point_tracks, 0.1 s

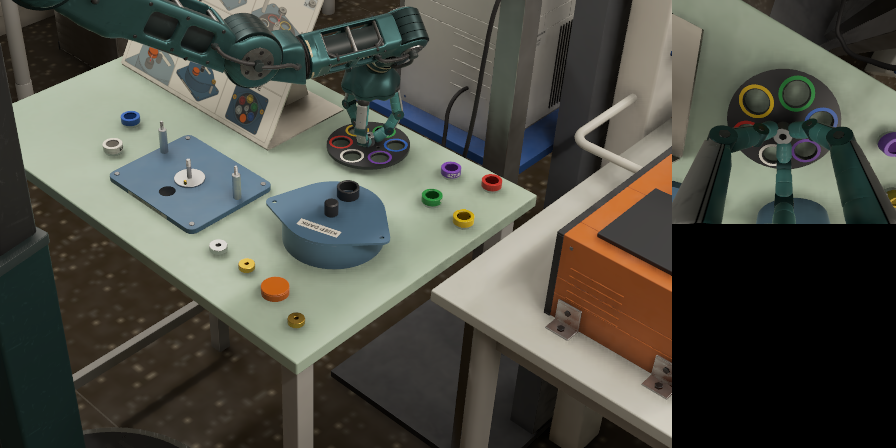R 57 -153 1945, -1 79 62, 66 47 -58, 15, tips 0 -17 150, 13 7 149, -13 8 149. Base. Camera 1979, 1 -79 -61
0: (370.3, 74.7, 1.871)
1: (361.2, 130.6, 1.955)
2: (374.8, 139.0, 1.935)
3: (0.000, -0.017, 0.150)
4: (0.013, 0.007, 0.149)
5: (-0.013, 0.008, 0.149)
base: (0.000, 0.000, 0.000)

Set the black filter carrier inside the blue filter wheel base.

0: (369.9, 74.3, 1.870)
1: (365.6, 131.4, 1.952)
2: (369.7, 137.5, 1.937)
3: (0.000, 0.000, 0.141)
4: (-0.008, -0.005, 0.134)
5: (0.008, -0.004, 0.134)
